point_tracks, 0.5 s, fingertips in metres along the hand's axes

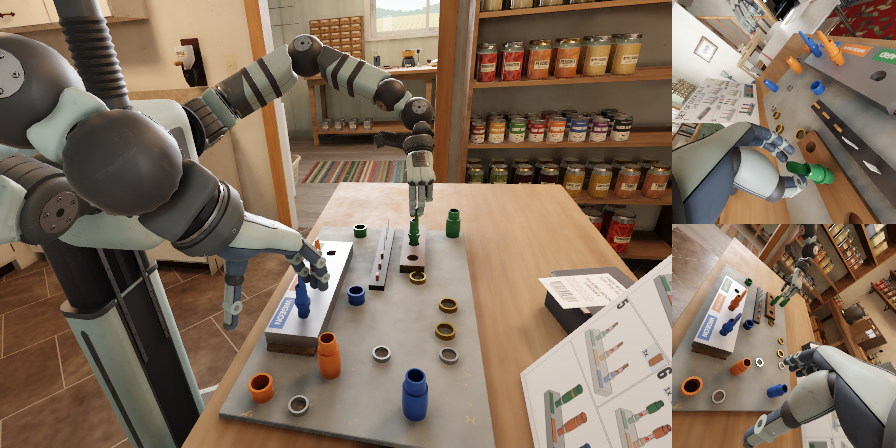R -67 78 397, 7 89 46, 74 -35 58, 81, tips 13 -10 103, 18 89 104, 3 90 105, -11 90 102. L 169 -36 797, 8 89 45, 6 -45 89, 27, tips 13 -20 104, 20 -59 106, 5 -59 106, -8 -33 55. Base. Camera 460, -8 -89 -45
0: (253.2, 191.4, 0.342)
1: (229.2, 319.3, 0.368)
2: (308.6, 275.4, 0.426)
3 thumb: (0.013, -0.010, 0.103)
4 index: (0.018, 0.089, 0.104)
5 middle: (0.003, 0.090, 0.105)
6 ring: (-0.011, 0.090, 0.102)
10: (415.0, 151.7, 0.743)
11: (412.6, 202.0, 0.818)
12: (415.3, 211.0, 0.776)
13 thumb: (0.013, -0.020, 0.104)
14 index: (0.020, -0.059, 0.106)
15 middle: (0.005, -0.059, 0.106)
16 ring: (-0.008, -0.033, 0.055)
base: (0.000, 0.000, 0.000)

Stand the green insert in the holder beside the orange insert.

0: (253.5, 191.4, 0.342)
1: (229.4, 319.2, 0.368)
2: (308.8, 275.3, 0.426)
10: (414.8, 169.6, 0.760)
11: (412.3, 217.3, 0.835)
12: (415.2, 226.9, 0.793)
13 thumb: (0.012, -0.020, 0.104)
